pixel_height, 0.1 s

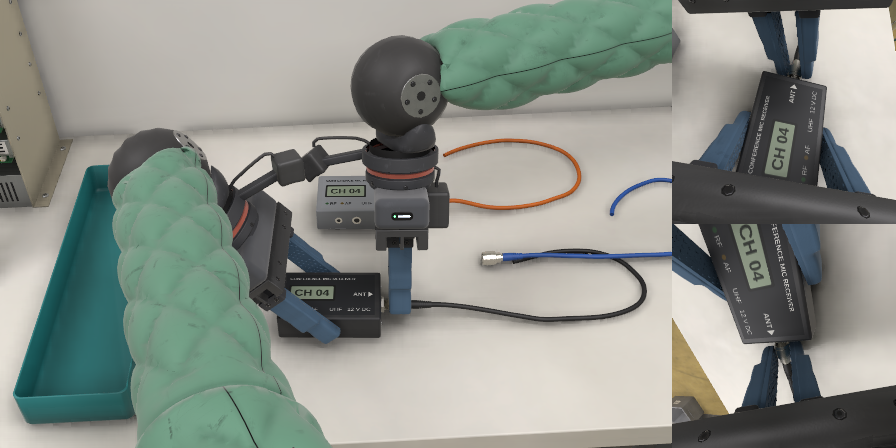R 43 573 561, -1 95 -31, 3 31 95, 14. L -29 579 560, 67 74 -2, -3 0 -100, 65. Camera 598, -2 65 76, 100 3 0

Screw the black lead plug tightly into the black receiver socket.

R398295023468500502486 L325300019500501499491
